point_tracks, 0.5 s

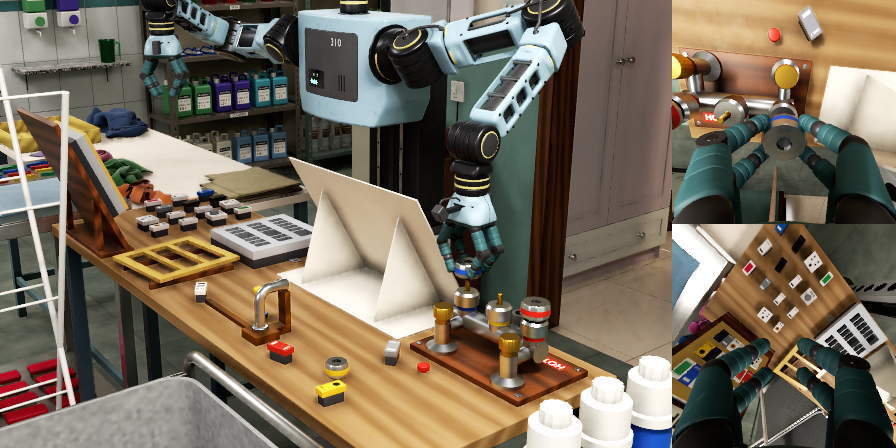R -412 -324 2091, 1 95 31, 99 4 -15, 27, tips 19 -22 131, 19 22 131, -19 22 131, -19 -22 131. L 231 73 1501, 1 95 31, -65 -23 72, 27, tips 19 22 131, 19 -22 130, -19 -21 130, -19 22 130. Base. Camera 684, -1 -95 -31
0: (161.4, 39.1, 2.054)
1: (155.8, 89.3, 2.094)
2: (174.4, 89.6, 2.087)
3: (0.019, -0.022, 0.131)
4: (0.019, 0.022, 0.131)
5: (-0.019, 0.022, 0.131)
6: (-0.019, -0.022, 0.131)
10: (470.2, 198.7, 1.463)
11: (457.2, 261.1, 1.518)
12: (478.0, 268.4, 1.484)
13: (0.019, 0.022, 0.131)
14: (0.019, -0.022, 0.130)
15: (-0.019, -0.021, 0.130)
16: (-0.019, 0.022, 0.130)
base: (0.000, 0.000, 0.000)

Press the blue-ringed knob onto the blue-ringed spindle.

0: (161.4, 39.1, 2.054)
1: (155.7, 89.3, 2.094)
2: (174.4, 89.6, 2.087)
10: (470.0, 209.5, 1.466)
11: (460.4, 272.6, 1.515)
12: (474.3, 277.7, 1.492)
13: (0.019, 0.016, 0.129)
14: (0.021, -0.010, 0.126)
15: (-0.017, -0.010, 0.127)
16: (-0.017, 0.009, 0.126)
